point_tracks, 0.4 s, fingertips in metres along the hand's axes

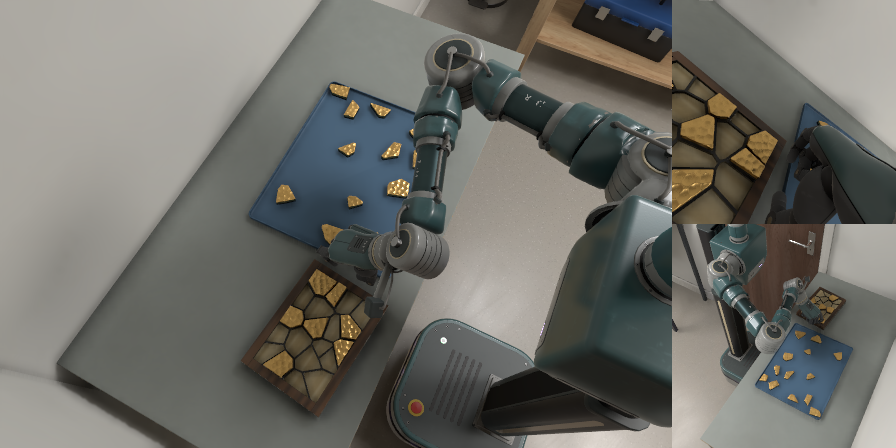R 22 89 901, 0 42 91, -87 -44 20, 23, tips 17 20 106, 17 74 107, 6 43 74, -10 41 65, -22 40 57. Base. Camera 1759, 0 -42 -91
0: (348.6, 245.8, 0.792)
1: (356.9, 275.3, 0.896)
2: (336.8, 264.6, 0.905)
3 thumb: (0.017, 0.020, 0.106)
4 index: (0.017, 0.074, 0.107)
5 middle: (0.006, 0.043, 0.074)
6 ring: (-0.010, 0.041, 0.065)
7 little: (-0.022, 0.040, 0.057)
base: (0.000, 0.000, 0.000)

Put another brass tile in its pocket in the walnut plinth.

0: (354.6, 184.4, 0.846)
1: (362.0, 218.5, 0.951)
2: (342.4, 209.8, 0.959)
3 thumb: (0.016, 0.020, 0.106)
4 index: (0.016, 0.074, 0.107)
6 ring: (-0.010, 0.040, 0.066)
7 little: (-0.022, 0.040, 0.059)
